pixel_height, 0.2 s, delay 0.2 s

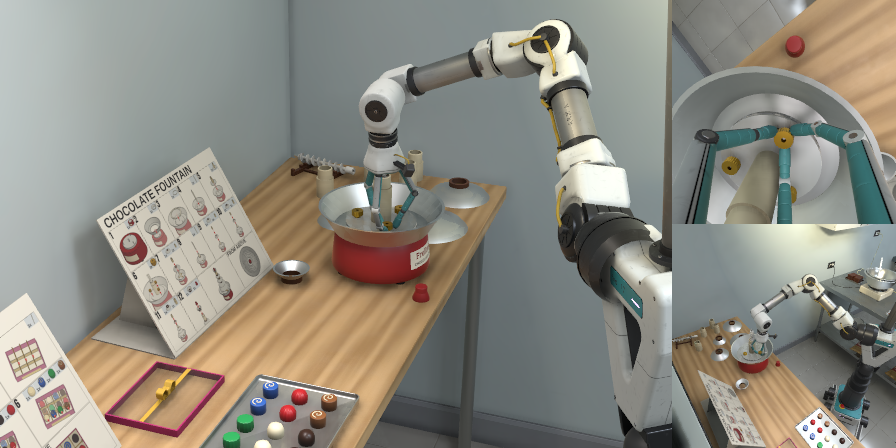R 111 953 2081, 7 99 15, -99 8 -10, 21, tips 0 -16 198, 15 7 199, -15 10 199. Base. Camera 1078, 0 42 91, 100 0 0

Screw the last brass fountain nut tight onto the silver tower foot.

R387224125500396501501t500500500i499501500m500501500 B500500500
